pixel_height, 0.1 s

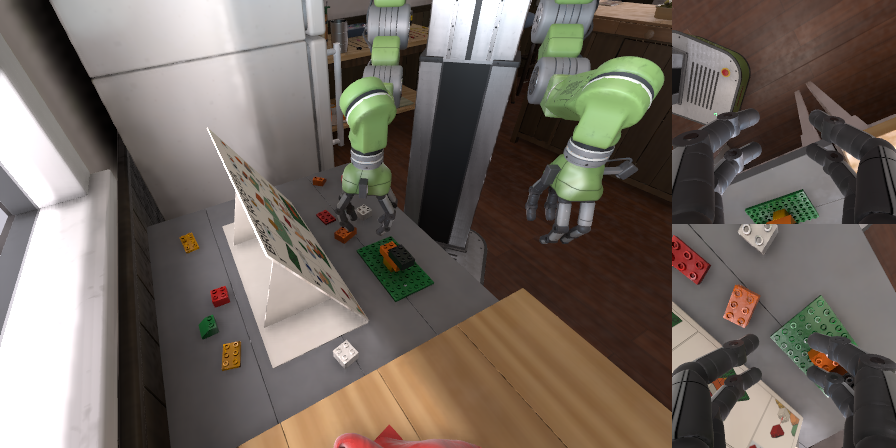R 41 471 534, 0 100 0, 98 0 -22, 45, tips 19 -31 147, 18 30 146, -18 31 147, -18 -31 146. L 383 440 469, 1 100 3, -4 3 -100, 46, tips 19 31 147, 18 -31 147, -18 -30 146, -18 31 146. Base. Camera 559, -3 66 75, 100 5 0

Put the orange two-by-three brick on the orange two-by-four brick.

R352217075500535500500t500500500i500500500m500500500r500500500 L548225119500500500499t500500500i500499500m500500500r500500500
